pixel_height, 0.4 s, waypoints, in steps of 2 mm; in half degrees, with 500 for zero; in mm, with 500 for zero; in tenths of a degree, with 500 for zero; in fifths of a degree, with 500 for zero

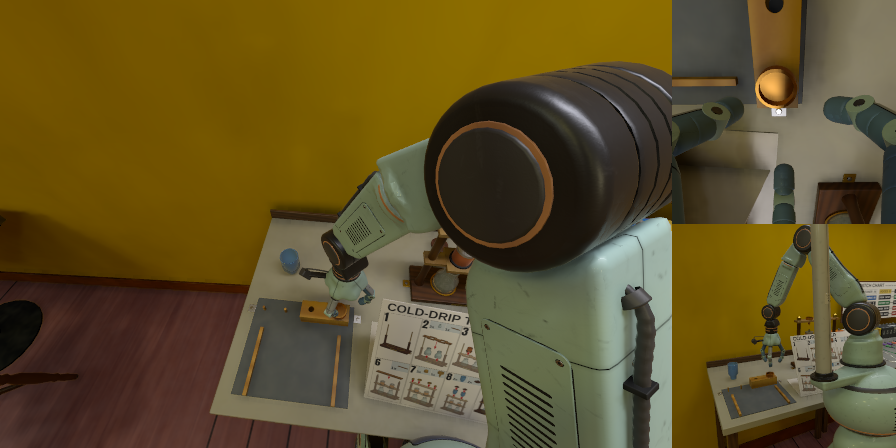R 23 657 275, 0 100 0, 59 0 80, 67, tips 0 -42 146, 36 21 147, -36 21 146. Base. Head 6 52. Camera 1516, 0 79 62, 100 0 0

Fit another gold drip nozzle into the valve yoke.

R338303419500498500499t500500500i500500500m500500500
